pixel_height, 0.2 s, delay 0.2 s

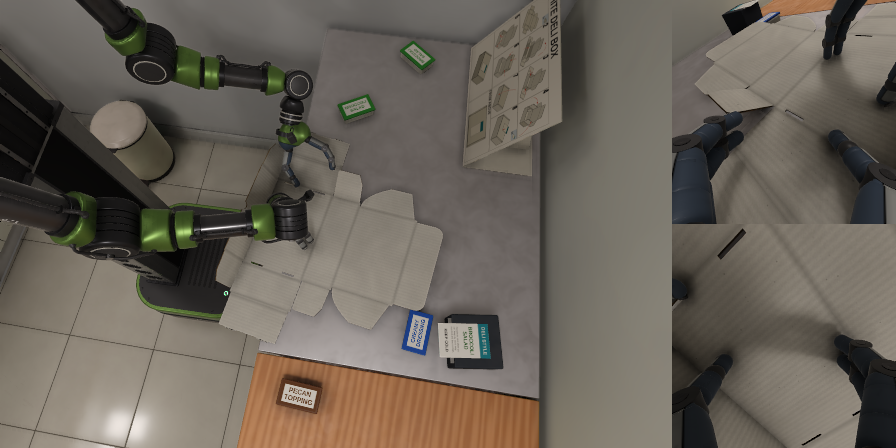R -135 1066 380, 9 99 5, 60 -1 -80, 113, tips 0 -66 145, 12 62 146, -12 66 146. L -80 1049 525, 45 54 -71, -89 32 -32, 94, tips 0 58 145, 12 -53 147, -12 -52 147. Base. Camera 1084, -2 94 34, 100 2 0

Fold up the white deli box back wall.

R287229046494492492513t500491500i500512500m500508501 L315172026504500497484t500494501i500500500m500501499 B500500500
